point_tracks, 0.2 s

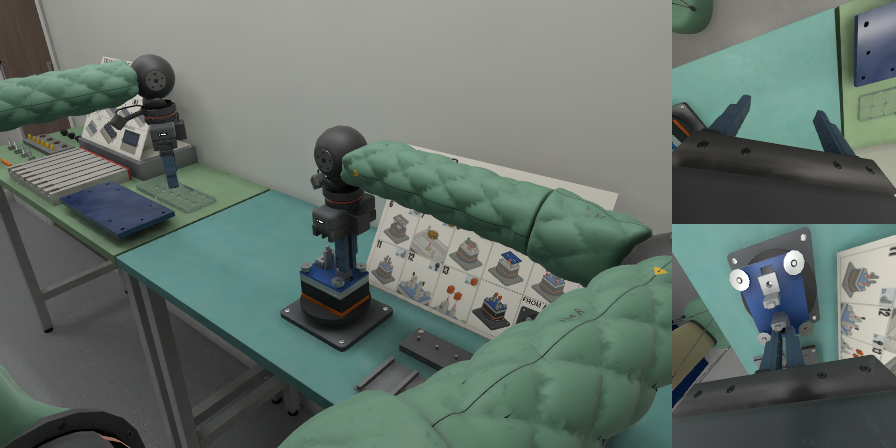R 20 70 962, 5 89 46, 71 -36 61, 7. L -356 -108 1168, 5 89 46, -29 -43 86, 88. Camera 1487, -5 -89 -46
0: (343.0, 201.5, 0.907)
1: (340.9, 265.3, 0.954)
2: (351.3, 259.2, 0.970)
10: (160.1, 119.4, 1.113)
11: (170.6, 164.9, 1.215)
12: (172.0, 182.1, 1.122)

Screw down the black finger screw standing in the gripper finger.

0: (341.6, 202.0, 0.907)
1: (339.8, 264.0, 0.958)
2: (350.2, 261.4, 0.964)
10: (160.3, 119.4, 1.114)
11: (170.8, 164.9, 1.215)
12: (172.2, 182.2, 1.122)
